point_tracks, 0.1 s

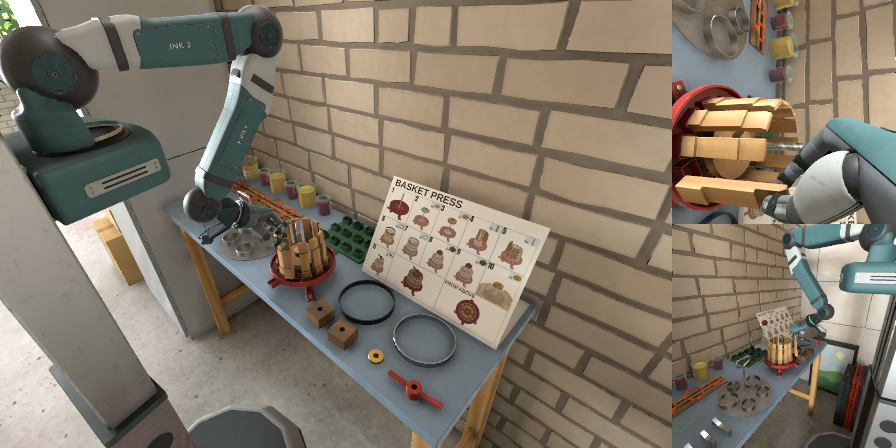R -134 45 904, 66 69 31, 21 -56 80, 0, tips 16 37 124, 16 54 126, 6 44 70. Base. Camera 1535, -7 -83 -55
0: (249.2, 207.9, 0.866)
1: (282.0, 242.7, 0.896)
2: (284.5, 238.0, 0.912)
3: (0.016, 0.037, 0.124)
4: (0.016, 0.054, 0.126)
5: (0.006, 0.044, 0.070)
base: (0.000, 0.000, 0.000)

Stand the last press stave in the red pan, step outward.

0: (253.4, 206.7, 0.870)
1: (283.8, 242.8, 0.903)
2: (286.7, 237.9, 0.918)
3: (0.016, 0.044, 0.122)
4: (0.017, 0.046, 0.123)
5: (0.006, 0.044, 0.067)
